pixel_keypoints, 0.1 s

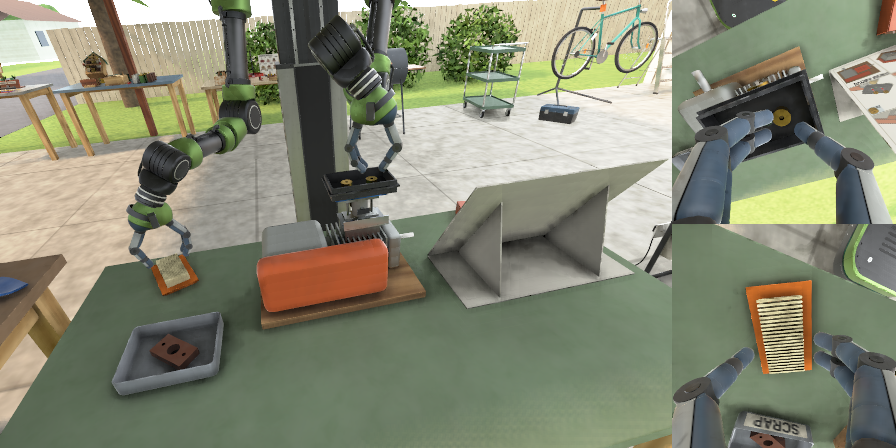R -418 77 818, 6 85 52, 80 -35 48, 66, tips 0 -42 146, 12 41 147, -12 41 146. L 78 -126 700, 5 85 52, 97 8 -24, 24, tips 0 20 145, 12 -20 146, -12 -20 146. Base. Camera 532, -6 -85 -52

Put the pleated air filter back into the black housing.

R315487505t500500500i500500500m500500500 L536327505547416504524413506t500501500i500499500m500499500 B500500500
